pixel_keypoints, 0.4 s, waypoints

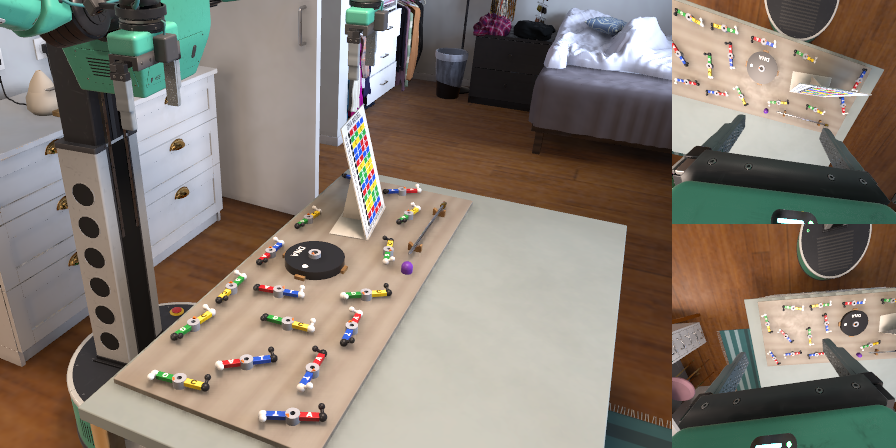R -278 -174 954, -3 88 48, 32 -45 84, 110. L 54 -324 1296, -3 88 48, 32 -45 84, 110. Base. Camera 770, 3 -88 -48

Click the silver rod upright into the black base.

R308205502292344502340308502 L528173502534253502516275502 B523426450
